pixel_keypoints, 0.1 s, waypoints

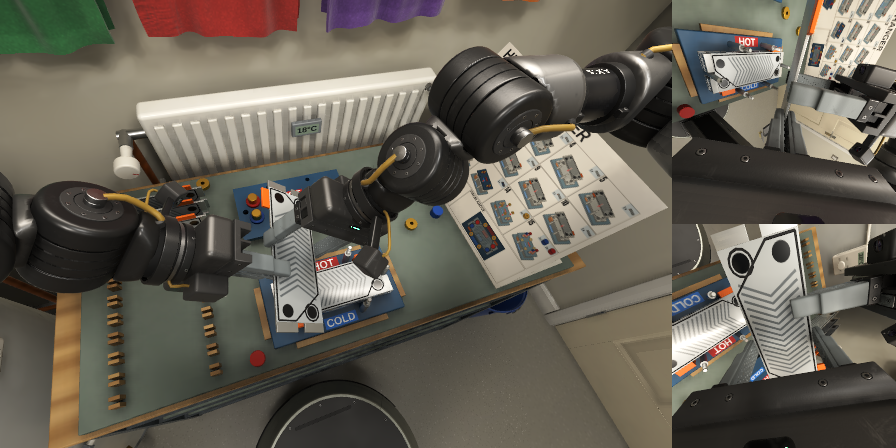R -55 28 450, -70 42 58, -70 -24 -67, 75. L -75 60 415, 70 24 67, 70 -42 -58, 3. Base. Camera 638, 12 -47 -87

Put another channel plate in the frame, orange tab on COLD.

R523470497483536492435519506 L347542500451558486431574513 B500500500
